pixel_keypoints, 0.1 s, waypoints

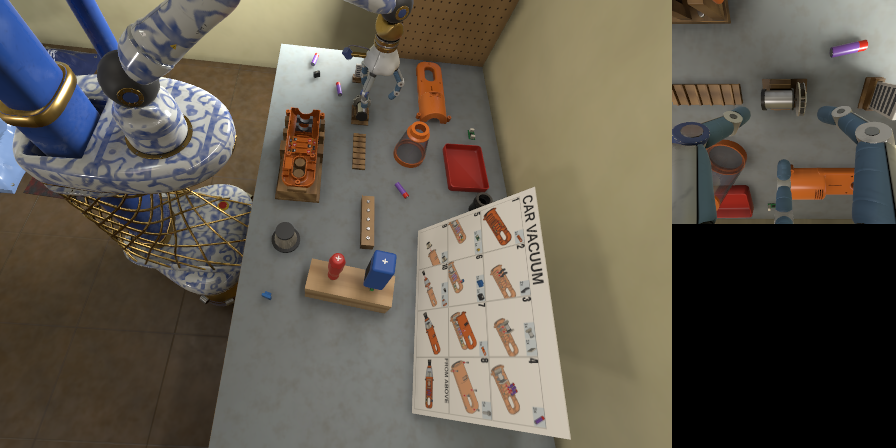R 107 -370 979, -9 44 89, 54 -73 41, 85, tips 0 -51 147, 44 25 147, -44 25 147. Base. Camera 1582, 8 -44 -90

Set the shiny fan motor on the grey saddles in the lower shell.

R545251507528321509545292504t500500500i500500500m500500500 B500500500
